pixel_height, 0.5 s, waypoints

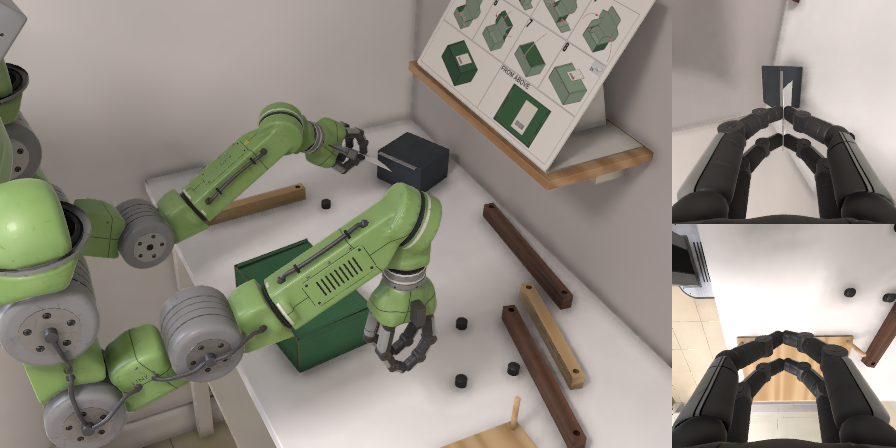R 93 944 955, 0 100 0, 91 0 43, 0, tips 18 -6 144, 18 4 144, -18 4 145, -18 -5 145. L 36 959 1553, 54 57 62, -37 82 -43, 0, tips 19 5 145, 18 -7 146, -18 -6 146, -18 5 145. Base. Camera 1125, 0 59 81, 100 0 0

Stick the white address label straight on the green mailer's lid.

R398355181t500496501i500502501m500501500r500499500 L354150165500500500501t500489495i500518490m500519490r500483491 B498500501
